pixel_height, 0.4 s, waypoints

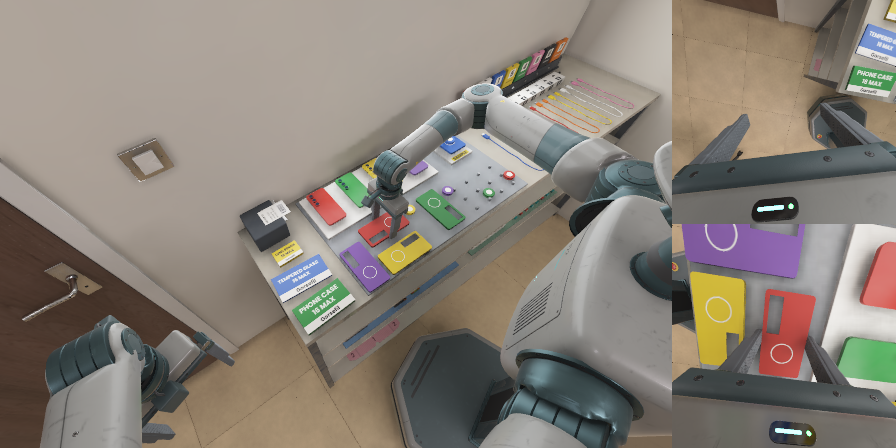R 103 844 578, 0 100 0, -56 0 83, 77. L -283 614 73, 0 100 0, 59 0 81, 128. Base. Camera 866, -5 82 57, 100 6 0

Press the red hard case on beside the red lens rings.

R373213067500531500490 L197393252500500500500 B500500500
